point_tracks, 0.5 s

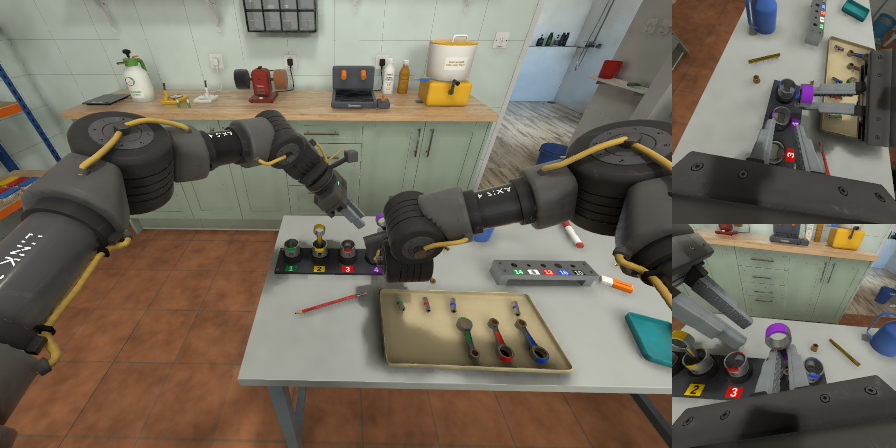R 117 17 665, 2 -20 98, 95 -30 -8, 11. L 55 -13 680, 64 61 46, -1 61 -79, 26. Base. Camera 1369, 0 -79 -61
0: (394.3, 244.5, 0.547)
1: (378.2, 232.3, 0.666)
2: (391.0, 228.4, 0.663)
10: (325.1, 184.4, 0.625)
11: (358.3, 223.5, 0.662)
12: (357.3, 212.2, 0.698)
base: (0.000, 0.000, 0.000)

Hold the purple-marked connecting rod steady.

0: (385.6, 247.9, 0.577)
1: (372.7, 229.2, 0.692)
2: (383.3, 229.3, 0.691)
10: (325.1, 184.4, 0.625)
11: (358.3, 223.6, 0.662)
12: (357.3, 212.2, 0.698)
